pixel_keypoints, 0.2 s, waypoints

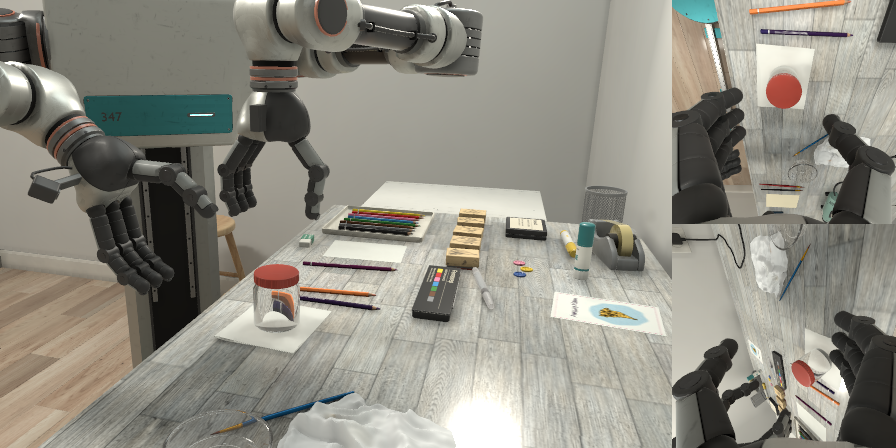R -181 20 641, 72 70 -7, -61 67 42, 101, tips 0 -60 145, 23 59 147, 0 59 147, -23 59 147. L -79 -27 753, -1 96 28, 94 11 -33, 84, tips 0 52 145, 23 -50 146, 0 -50 147, -23 -50 147. Base. Camera 359, 1 -96 -28

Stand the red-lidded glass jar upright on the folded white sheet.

R267414498369469498313576502i500500500m500500500r500500500 L438326497478470497403458499t500500500i500499500m500499500r500500500 B500500500
